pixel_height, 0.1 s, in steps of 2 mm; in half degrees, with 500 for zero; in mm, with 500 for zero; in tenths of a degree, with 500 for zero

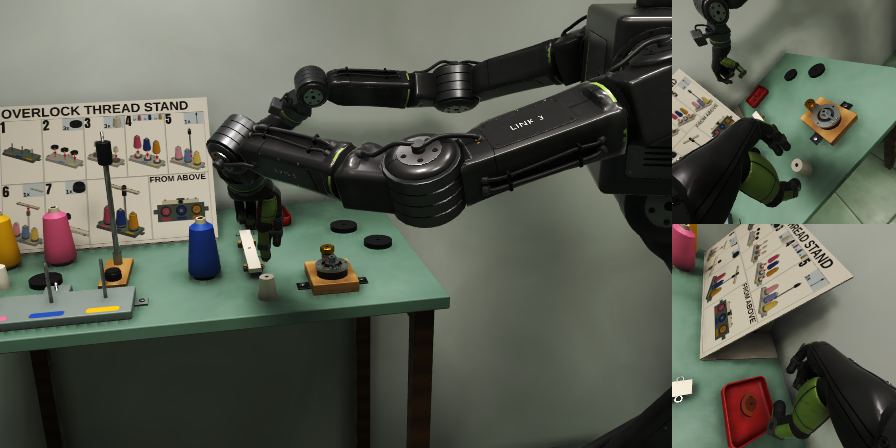R -167 420 1483, -8 100 3, -88 -9 47, 26, tips 16 19 106, 16 75 108, 6 44 74, -10 40 66, -22 39 60. L -115 431 1084, 1 100 1, -8 1 -100, 41, tips 15 -19 124, 23 -75 125, 6 -75 126, -10 -40 66, -21 -39 59. Base. Camera 1332, 0 34 94, 100 1 0

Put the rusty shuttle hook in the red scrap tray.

done
